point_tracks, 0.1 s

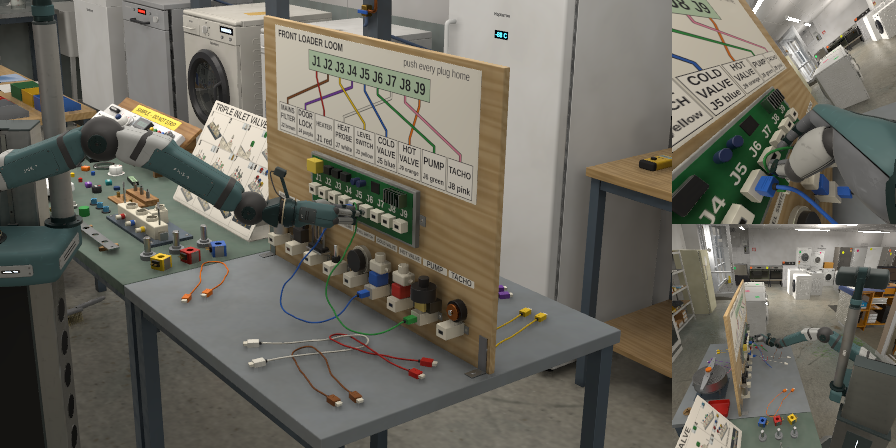R 43 -29 2307, 81 -5 59, 58 26 -77, 9, tips 15 29 124, 15 62 126, 6 44 74. Base. Camera 995, -1 -94 -33
0: (310.4, 212.2, 2.236)
1: (350.4, 208.6, 2.318)
2: (357.8, 211.8, 2.296)
3: (0.015, 0.029, 0.124)
4: (0.015, 0.062, 0.126)
5: (0.006, 0.044, 0.074)
base: (0.000, 0.000, 0.000)

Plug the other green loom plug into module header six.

0: (310.4, 212.5, 2.235)
1: (351.2, 209.2, 2.314)
2: (357.3, 211.8, 2.296)
3: (0.015, 0.033, 0.124)
4: (0.015, 0.057, 0.126)
5: (0.006, 0.043, 0.074)
